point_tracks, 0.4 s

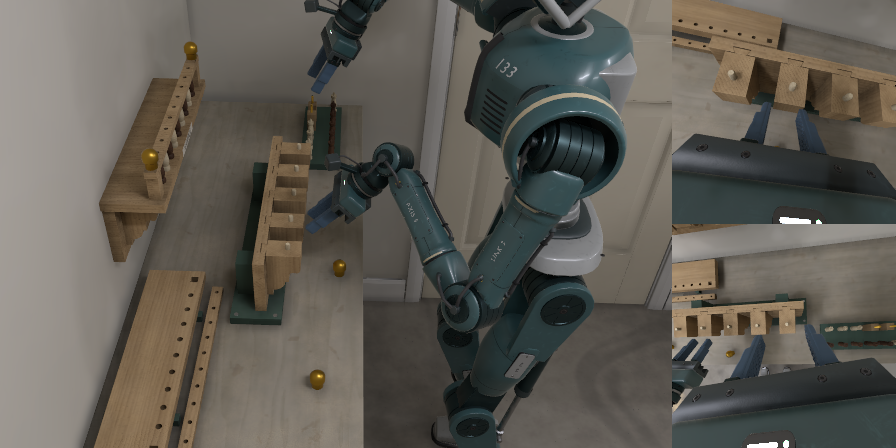R -42 -305 1573, -50 70 51, -14 -64 75, 56. L -43 -8 1472, -71 52 47, 5 -62 78, 36. Base. Camera 1094, 2 -77 -64
0: (343.7, 30.5, 1.512)
1: (317.1, 87.2, 1.544)
2: (312.8, 69.3, 1.602)
10: (357.5, 185.5, 1.416)
11: (314.2, 210.0, 1.494)
12: (312.0, 227.6, 1.450)
base: (0.000, 0.000, 0.000)

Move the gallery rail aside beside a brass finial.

0: (343.6, 30.6, 1.512)
1: (317.0, 87.3, 1.544)
2: (312.7, 69.3, 1.602)
10: (343.5, 174.4, 1.345)
11: (305.6, 206.5, 1.428)
12: (297.8, 219.4, 1.383)
